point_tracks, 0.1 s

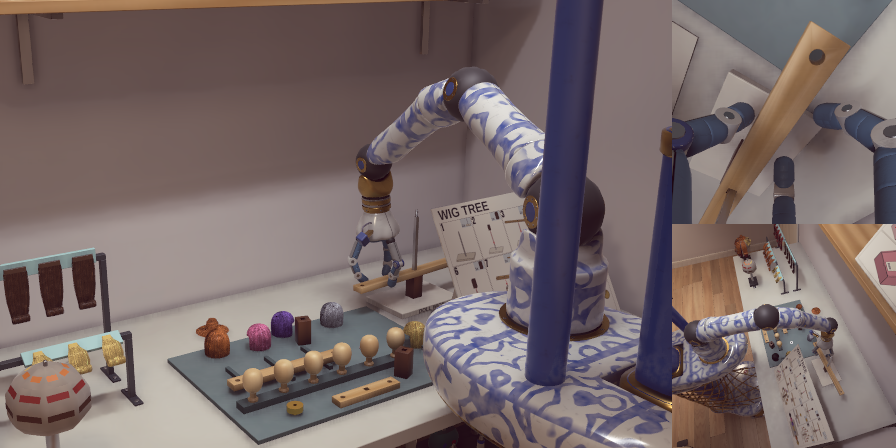R 94 111 1863, 7 95 31, -62 -21 76, 51, tips 0 -34 147, 29 17 146, -29 17 147. Base. Camera 747, 1 -95 -30
0: (376.5, 221.6, 1.825)
1: (390.7, 279.6, 1.836)
2: (368.7, 271.2, 1.890)
3: (0.000, -0.034, 0.147)
4: (0.029, 0.017, 0.146)
5: (-0.029, 0.017, 0.147)
base: (0.000, 0.000, 0.000)

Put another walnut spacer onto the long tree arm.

0: (372.8, 222.6, 1.815)
1: (384.7, 281.6, 1.825)
2: (362.5, 272.3, 1.879)
4: (0.028, 0.017, 0.146)
